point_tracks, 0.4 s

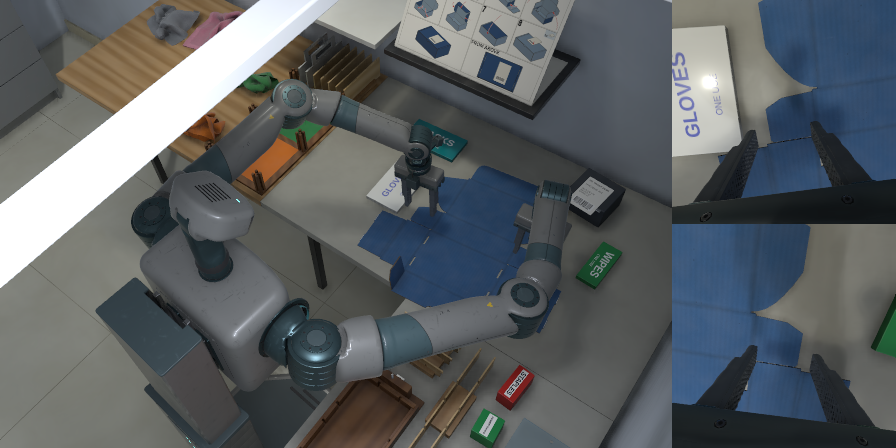R 519 82 1801, 4 56 83, 84 43 -33, 69. L 241 -51 1925, 13 60 79, 83 37 -41, 69. Base. Camera 1598, -8 -58 -81
0: (539.6, 228.6, 1.702)
1: (514.5, 246.3, 1.816)
2: (545.8, 261.1, 1.786)
10: (418.4, 177.4, 1.830)
11: (433.5, 210.6, 1.906)
12: (405.9, 199.5, 1.943)
base: (0.000, 0.000, 0.000)

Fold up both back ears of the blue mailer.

0: (538.9, 228.1, 1.703)
1: (513.9, 245.7, 1.817)
2: (545.2, 260.6, 1.788)
10: (418.3, 177.5, 1.829)
11: (433.5, 210.7, 1.906)
12: (405.9, 199.6, 1.942)
